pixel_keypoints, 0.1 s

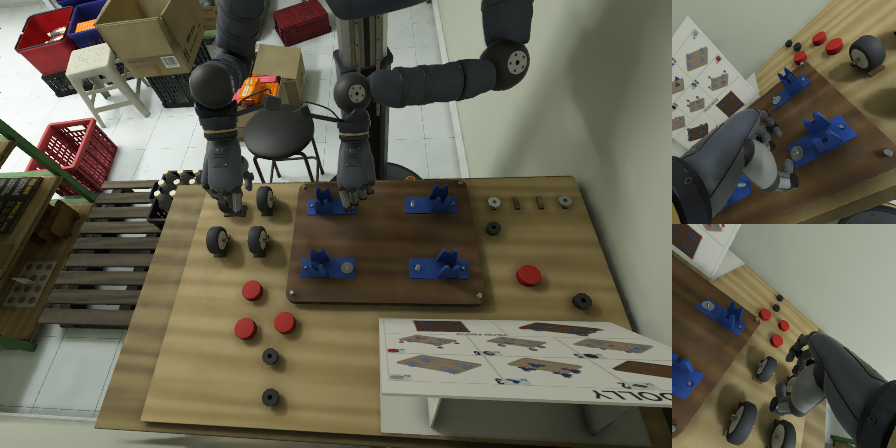R -180 -47 695, 11 51 86, -5 86 -50, 22, tips 16 21 106, 17 73 108, 6 43 74, -10 40 66, -21 39 60. L 32 -60 761, 10 50 86, 4 -86 50, 23, tips 17 -21 107, 17 -73 108, 6 -44 74, -10 -39 64, -22 -40 57. Camera 1548, -11 -50 -86

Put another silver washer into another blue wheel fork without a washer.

R389406500413450502410479498t500500500i500500500m500500500r500500500l500500500 L509406500513447500513470500t500500500i500500500m500500500r500499502l500500501
